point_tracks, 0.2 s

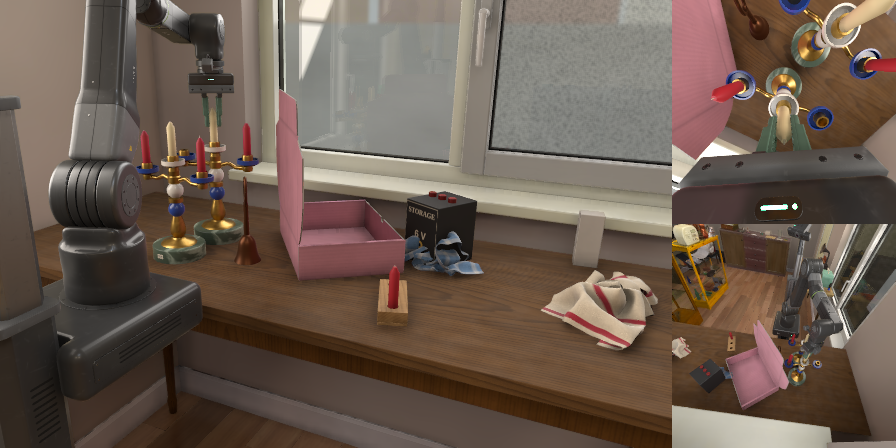R -316 -263 1440, -2 95 31, -98 5 -21, 18. Base. Camera 1373, 2 -95 -31
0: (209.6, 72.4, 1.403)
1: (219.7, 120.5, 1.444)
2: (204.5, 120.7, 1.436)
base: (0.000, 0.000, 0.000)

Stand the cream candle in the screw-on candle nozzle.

0: (209.7, 75.2, 1.405)
1: (216.2, 123.3, 1.444)
2: (208.2, 123.4, 1.440)
